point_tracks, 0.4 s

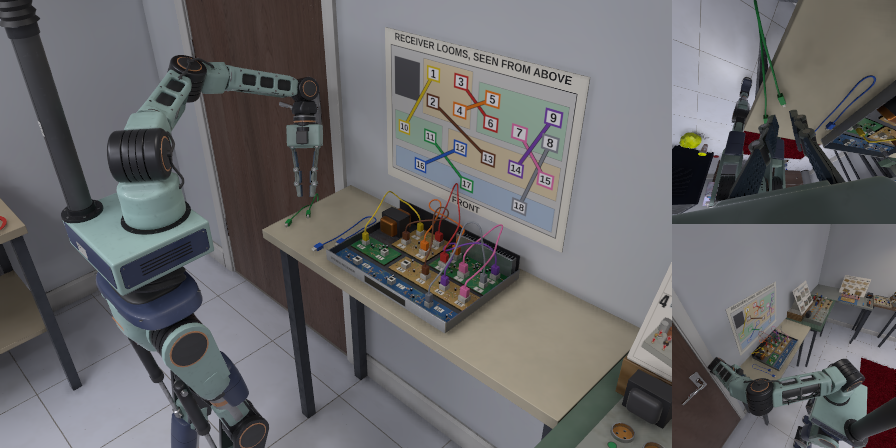R -85 -99 1829, 2 99 11, 99 0 -14, 23. Base. Camera 991, -6 -84 -55
0: (304.2, 146.0, 1.816)
1: (297.8, 188.4, 1.832)
2: (312.5, 188.3, 1.826)
base: (0.000, 0.000, 0.000)

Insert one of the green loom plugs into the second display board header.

0: (303.1, 159.0, 1.836)
1: (298.8, 201.1, 1.853)
2: (313.5, 200.2, 1.849)
